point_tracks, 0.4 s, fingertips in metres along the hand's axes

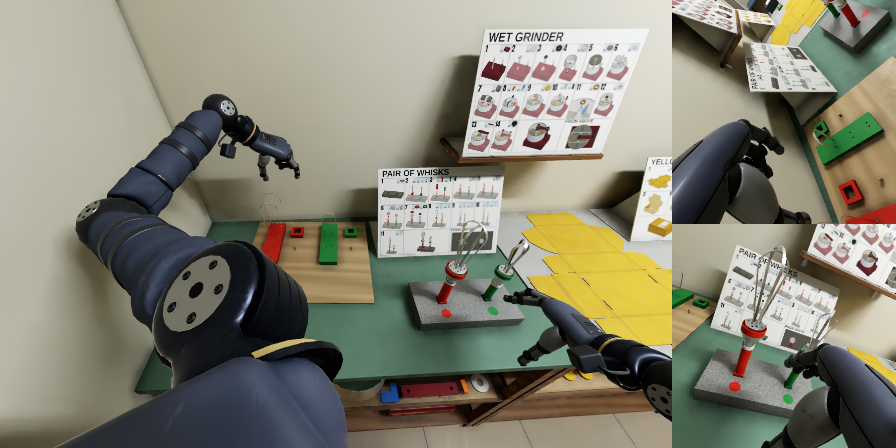R 361 206 506, -24 51 83, 18 -81 56, 96, tips 15 -12 123, 21 106 124, 4 106 125, -13 107 122, -28 104 102. L -156 -137 728, -2 55 83, -99 9 -9, 49, tips 15 -3 124, 15 -90 125, 6 -44 74, -10 -40 66, -21 -39 60. Base. Head 61 42. Camera 679, 0 -75 -67
0: (578.9, 313.5, 0.407)
1: (523.2, 358.9, 0.474)
2: (510.6, 298.1, 0.538)
3 thumb: (0.015, -0.012, 0.123)
4 index: (0.021, 0.106, 0.124)
5 middle: (0.004, 0.106, 0.125)
6 ring: (-0.013, 0.107, 0.122)
7 little: (-0.028, 0.104, 0.102)
10: (272.9, 140.5, 0.628)
11: (268.1, 175.9, 0.725)
12: (292.6, 174.2, 0.731)
13 thumb: (0.015, -0.003, 0.124)
14 index: (0.015, -0.090, 0.125)
15 middle: (0.006, -0.044, 0.074)
16 ring: (-0.010, -0.040, 0.066)
17 little: (-0.021, -0.039, 0.060)
base: (0.000, 0.000, 0.000)
head: (1.069, 0.729)

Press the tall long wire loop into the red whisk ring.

0: (578.8, 313.3, 0.407)
1: (523.1, 358.8, 0.474)
2: (510.6, 298.0, 0.538)
10: (254.1, 158.1, 0.688)
11: (252.9, 187.7, 0.788)
12: (275.3, 187.6, 0.789)
15 middle: (0.006, -0.044, 0.075)
17 little: (-0.022, -0.039, 0.059)
